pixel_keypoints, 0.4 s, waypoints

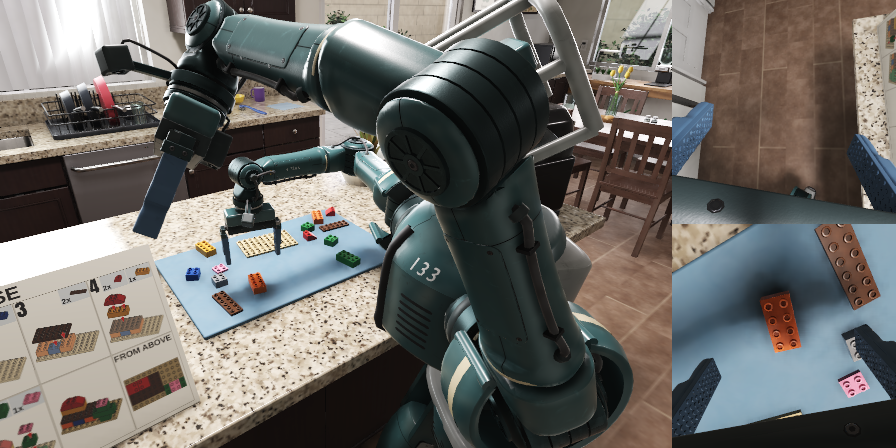R -201 73 1034, -1 89 45, -92 17 -35, 110. L -188 -2 428, -32 94 -13, -40 -1 91, 110. Base. Camera 646, 1 -89 -46

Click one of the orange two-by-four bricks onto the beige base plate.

R415499520435559511402569527 L357336500
